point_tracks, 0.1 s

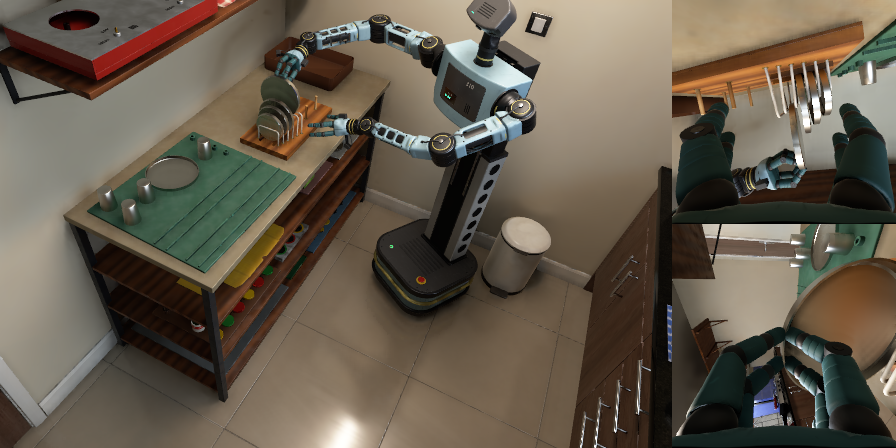R -210 -568 1931, -45 75 -49, -1 54 84, 0, tips 19 -5 130, 19 8 131, -19 7 131, -19 -7 131. L -58 -390 1987, -83 -14 53, -54 42 -73, 112, tips 19 66 131, 19 -66 131, -19 -66 131, -19 66 131. Base. Camera 2128, 10 -69 -72
0: (295.5, 56.9, 1.989)
1: (280.1, 73.3, 1.922)
2: (280.6, 77.4, 1.939)
3: (0.019, -0.005, 0.130)
4: (0.019, 0.008, 0.131)
5: (-0.019, 0.007, 0.131)
6: (-0.019, -0.007, 0.131)
10: (345.9, 125.6, 1.923)
11: (310.8, 129.2, 1.939)
12: (329.4, 120.1, 2.036)
13: (0.019, 0.066, 0.131)
14: (0.019, -0.066, 0.131)
15: (-0.019, -0.066, 0.131)
16: (-0.019, 0.066, 0.131)
base: (0.000, 0.000, 0.000)

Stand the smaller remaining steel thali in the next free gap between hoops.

0: (295.4, 58.2, 1.992)
1: (280.1, 74.6, 1.925)
2: (280.5, 78.7, 1.942)
3: (0.018, 0.008, 0.123)
4: (0.019, -0.013, 0.120)
5: (-0.019, -0.014, 0.119)
6: (-0.019, 0.014, 0.120)
10: (346.0, 125.5, 1.923)
11: (310.8, 129.2, 1.939)
12: (329.4, 120.1, 2.035)
